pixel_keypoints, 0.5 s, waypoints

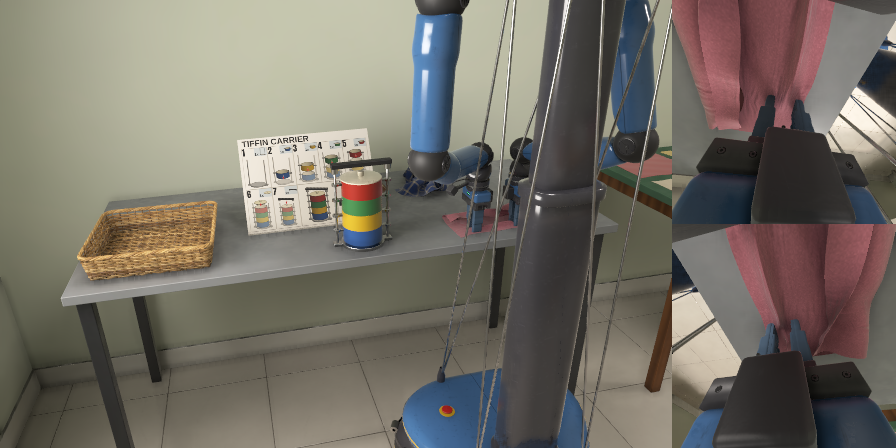R 556 -13 1658, 4 91 41, -20 -40 90, 21. L 420 5 1634, 4 91 42, 20 40 -89, 26. Base. Camera 715, -4 -91 -42

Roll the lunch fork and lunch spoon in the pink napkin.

R680438506678494510674490501 L637445506636504509632496502 B500500500
